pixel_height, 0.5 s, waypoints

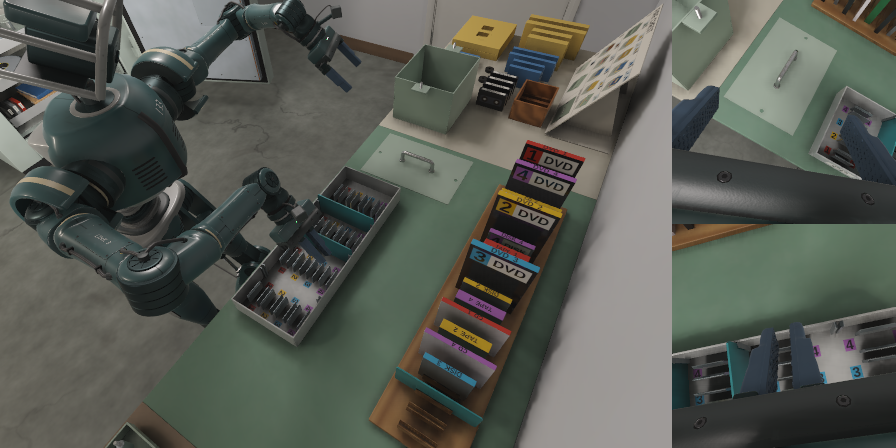R -83 750 487, 54 76 -35, -54 0 -84, 13. L -1 599 960, 68 71 -17, -24 0 -97, 110. Base. Camera 892, -6 79 61, 100 7 0

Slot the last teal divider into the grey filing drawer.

R367324127500501500500 L350073293 B500500500
